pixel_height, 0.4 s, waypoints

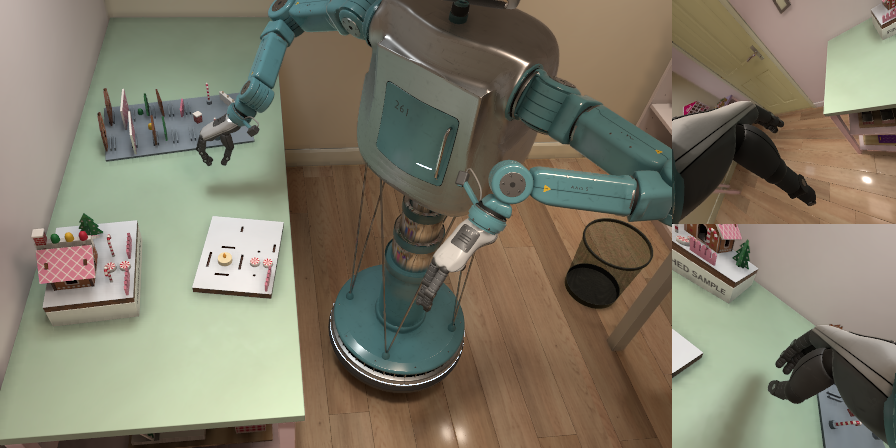R -259 1058 1197, -3 99 -11, -100 -3 1, 22, tips 15 28 124, 21 65 125, 4 65 125. L 241 849 653, 0 100 0, 69 0 73, 96, tips 15 12 123, 21 -106 124, 4 -106 125. Base. Camera 1162, 4 73 68, 100 -6 0

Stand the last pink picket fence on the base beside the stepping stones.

R198127107506495499500i500500500m501500500 L442282313500500500500 B500500500
